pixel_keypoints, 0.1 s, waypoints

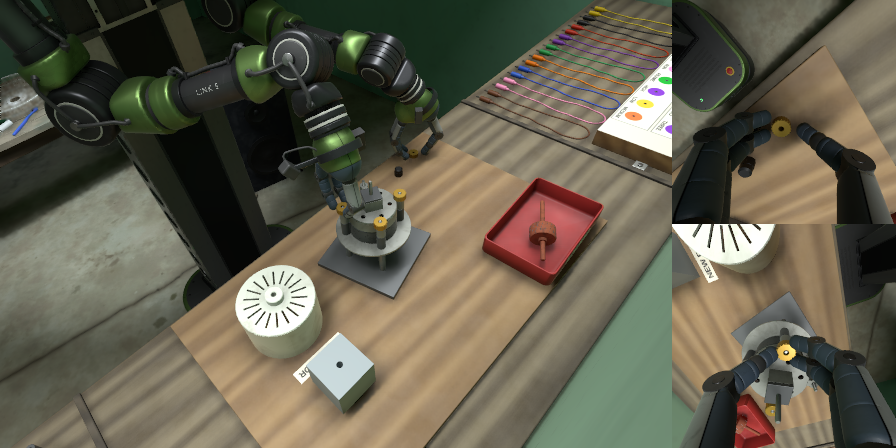R 12 -31 682, 10 63 77, -49 -64 59, 11, tips 0 -14 146, 12 15 146, -12 13 147. L 181 -170 954, 11 65 75, 99 -6 -9, 28, tips 0 23 145, 12 -22 147, -12 -22 147. Base. Camera 658, -11 -65 -75

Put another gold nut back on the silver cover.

R500386501509476506504465496t500507498i500495498m500496498 L579321499589387500565389500t500499500i500499500m500500500 B500500500
